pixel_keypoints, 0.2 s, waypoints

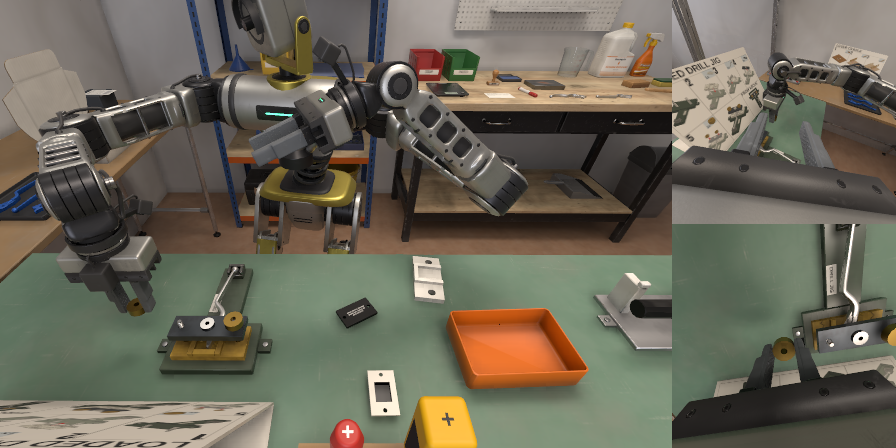R -322 128 534, 0 80 60, 100 -2 3, 29. L -107 -107 472, -90 44 -2, -28 -53 80, 46. Base. Camera 1384, 0 -80 -60

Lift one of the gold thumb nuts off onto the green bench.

R248528513275610515287613508 L489346479419403511420428508
